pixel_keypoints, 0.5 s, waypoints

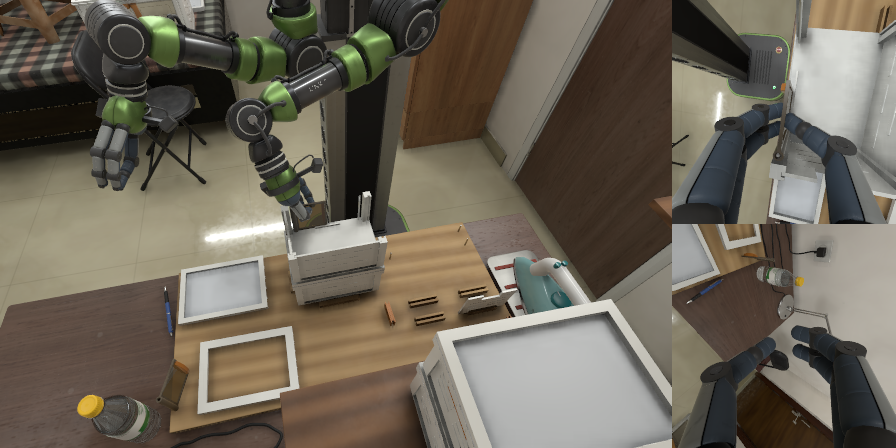R -382 -76 630, -19 98 2, 12 5 -99, 17, tips 0 -18 145, 12 16 146, -12 16 147. L -64 -37 800, 32 37 87, 26 85 -46, 0, tips 0 7 144, 12 -6 146, -12 -5 146. Base. Camera 842, -1 -60 -80

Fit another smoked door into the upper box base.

R292332500t500500500i500500500m500500500 L446435500471481498469466502t500505500i500495501m500495501 B500500500
